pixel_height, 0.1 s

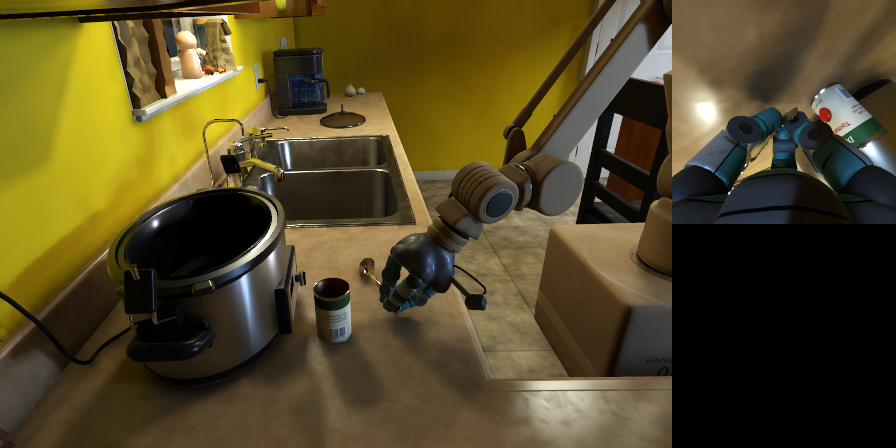R 73 411 570, -60 80 -6, -78 -60 -18, 0, tips 0 -13 120, 7 4 118, -8 5 119. Camera 446, -2 43 90, 100 5 0

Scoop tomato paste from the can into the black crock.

R392298035500500500517t500490499i512507501m488507500
